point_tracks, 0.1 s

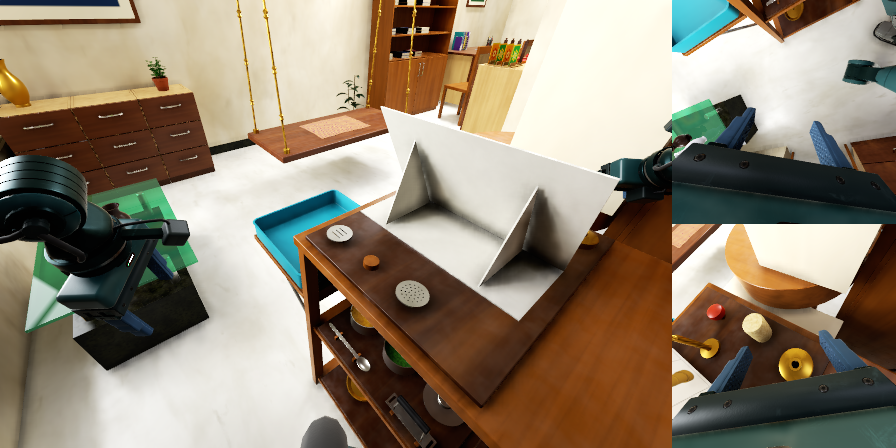R 568 -71 593, 14 14 98, 98 12 -16, 94. L -270 111 409, -2 64 77, 5 77 -64, 77. Base. Camera 442, 0 -79 -61
0: (657.3, 171.7, 0.476)
1: (571.5, 186.9, 0.602)
2: (631.7, 192.4, 0.584)
10: (101.1, 252.9, 0.318)
11: (138.8, 331.9, 0.378)
12: (163.6, 269.8, 0.441)
base: (0.000, 0.000, 0.000)

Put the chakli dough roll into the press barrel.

0: (657.5, 171.8, 0.476)
1: (571.6, 187.0, 0.602)
2: (631.7, 192.4, 0.584)
10: (101.5, 252.8, 0.318)
11: (139.0, 331.9, 0.378)
12: (163.7, 269.8, 0.441)
base: (0.002, 0.005, 0.055)
